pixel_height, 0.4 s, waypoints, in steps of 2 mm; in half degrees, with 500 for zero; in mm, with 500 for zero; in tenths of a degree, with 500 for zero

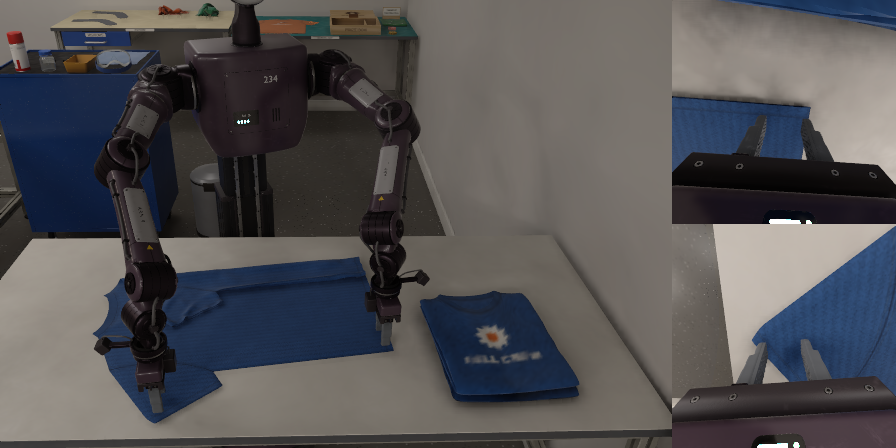R -354 923 882, 0 100 0, -17 0 99, 42. L 121 922 1088, 0 100 0, 16 0 -99, 44. Base. Camera 1753, 1 50 87, 100 -1 0

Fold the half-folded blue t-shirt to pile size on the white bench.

R157402408 L382336408 B500500500
